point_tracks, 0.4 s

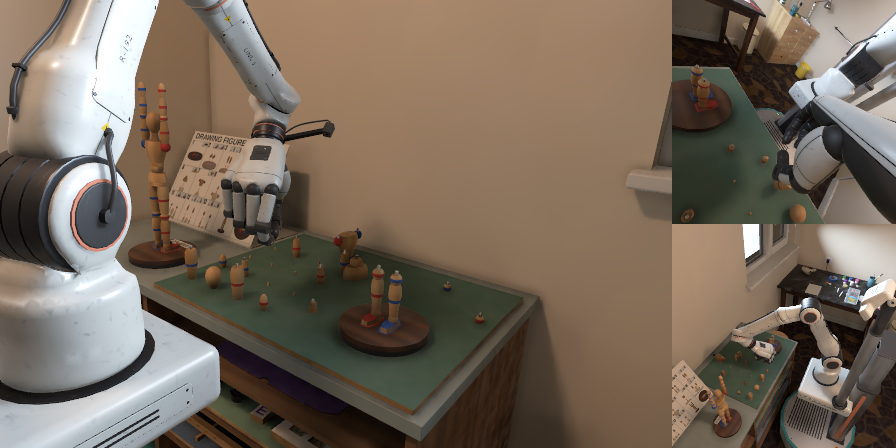R -124 35 888, -2 96 27, -12 26 -96, 3, tips 24 49 155, 25 85 157, 9 61 105, -14 57 94, -30 55 85. Base. Camera 435, 4 -96 -29
0: (267.7, 178.4, 0.856)
1: (270.1, 240.0, 0.899)
2: (267.0, 243.7, 0.877)
3: (0.024, 0.049, 0.155)
4: (0.025, 0.085, 0.157)
5: (0.009, 0.061, 0.105)
6: (-0.014, 0.057, 0.094)
7: (-0.030, 0.055, 0.085)
base: (0.000, 0.000, 0.000)

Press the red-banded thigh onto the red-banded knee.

0: (233.2, 184.0, 0.889)
1: (236.4, 242.9, 0.933)
2: (232.5, 246.6, 0.912)
3: (0.024, 0.050, 0.155)
4: (0.025, 0.085, 0.156)
5: (0.009, 0.061, 0.106)
6: (-0.014, 0.057, 0.093)
